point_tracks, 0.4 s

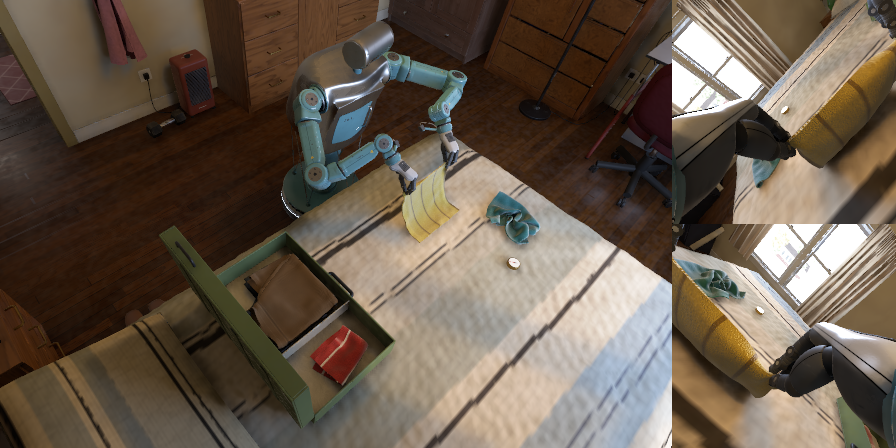R 287 -133 1683, 10 72 68, 75 39 -53, 0, tips 16 33 124, 25 44 124, 5 46 125. L 470 -252 1793, 4 76 65, -49 -55 68, 0, tips 15 -43 125, 21 -53 126, 5 -43 123. Base. Camera 1409, 7 -61 -79
0: (407.4, 165.0, 1.602)
1: (405.0, 188.8, 1.689)
2: (409.2, 190.5, 1.678)
3: (0.016, 0.033, 0.124)
4: (0.025, 0.044, 0.124)
5: (0.005, 0.046, 0.125)
10: (449.9, 138.4, 1.715)
11: (444.5, 162.5, 1.799)
12: (447.6, 164.6, 1.786)
13: (0.015, -0.043, 0.125)
14: (0.021, -0.053, 0.126)
15: (0.005, -0.043, 0.123)
base: (0.000, 0.000, 0.000)

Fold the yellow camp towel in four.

0: (400.7, 165.5, 1.636)
1: (397.1, 187.9, 1.727)
2: (401.1, 189.9, 1.717)
3: (0.017, 0.051, 0.118)
4: (0.019, 0.035, 0.119)
5: (0.005, 0.041, 0.122)
10: (442.2, 139.7, 1.748)
11: (436.1, 162.4, 1.837)
12: (439.1, 164.7, 1.825)
13: (0.017, -0.064, 0.117)
14: (0.020, -0.038, 0.120)
15: (0.005, -0.040, 0.122)
